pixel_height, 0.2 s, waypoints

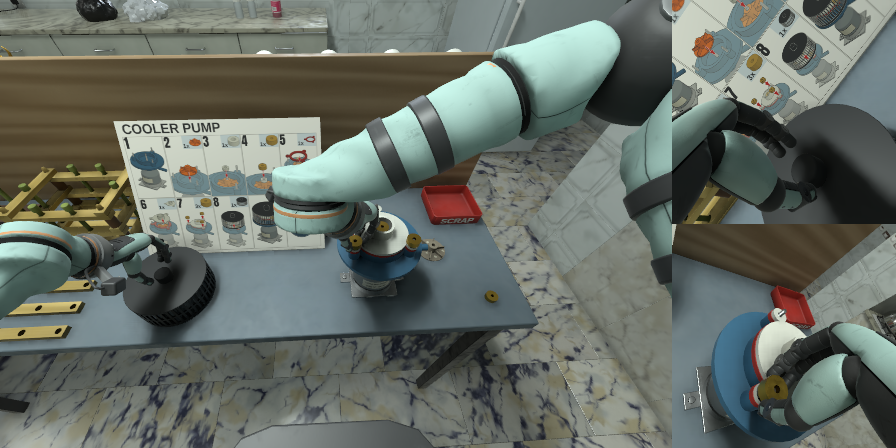R 36 372 283, 0 100 0, 73 0 69, 17, tips 11 23 104, 20 53 106, 5 53 104. L -340 451 274, 1 100 0, -12 0 -99, 36, tips 13 -15 105, 20 -63 106, 5 -63 105. Base. Head -2 41. Camera 551, 1 76 65, 100 -1 0

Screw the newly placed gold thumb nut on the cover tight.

R354239179501603500485t505515495i499494498m500496499 L156268100500501501500t500500500i500499500m500499500 B500501500
